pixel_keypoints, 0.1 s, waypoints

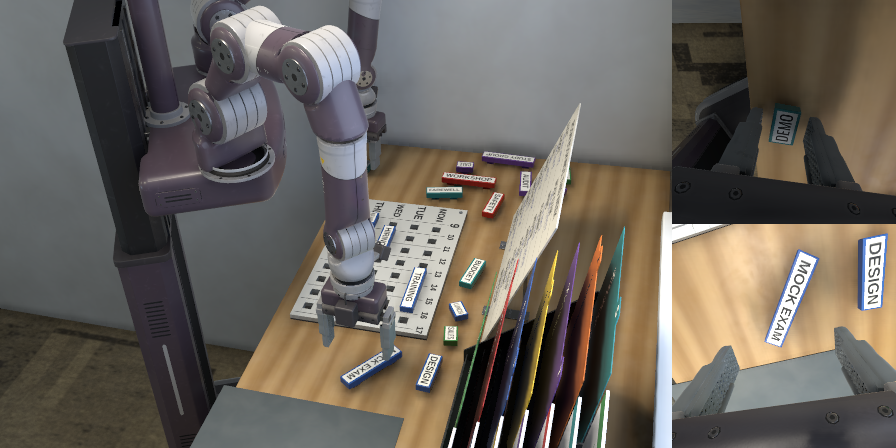R 36 196 1472, 7 80 59, 93 16 -34, 94. L 66 -145 2038, 7 81 59, 88 23 -42, 42. Base. Camera 1106, -8 -80 -59

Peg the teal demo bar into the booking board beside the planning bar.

R516593500489665500553686500 L525339502532409506524406498 B500500500
